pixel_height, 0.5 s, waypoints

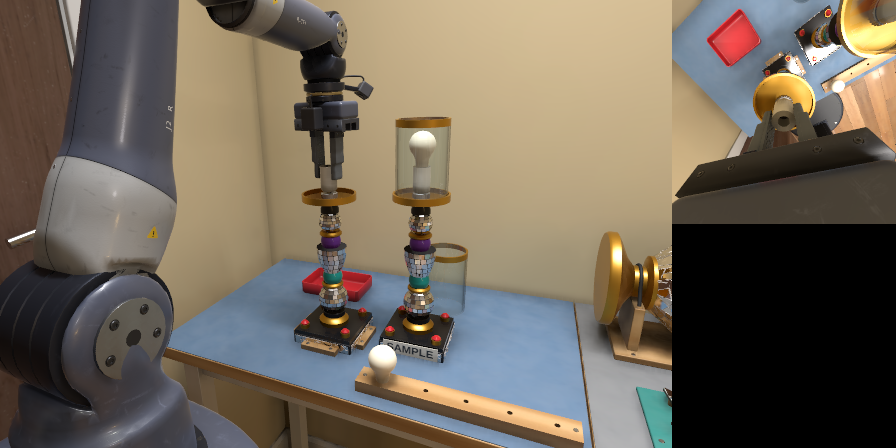R -18 129 745, 1 100 1, 76 0 -65, 29. Base. Camera 458, -1 29 96, 100 4 0

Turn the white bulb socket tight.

R327171327500558500471 B500500500
